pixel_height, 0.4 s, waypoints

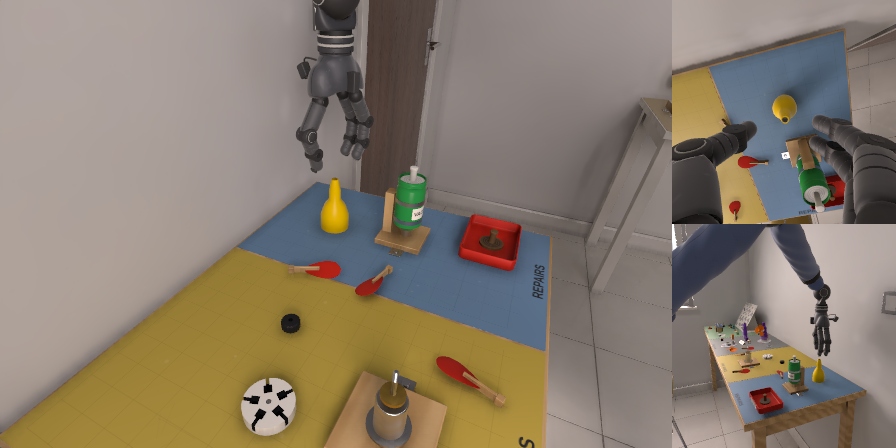R 0 273 680, 0 100 0, 69 0 72, 71, tips 0 -48 176, 15 46 178, -15 46 178. Base. Camera 436, 0 54 84, 100 -1 0

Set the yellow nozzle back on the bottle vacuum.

R333214027500495501501t500500500i500500500m500499500
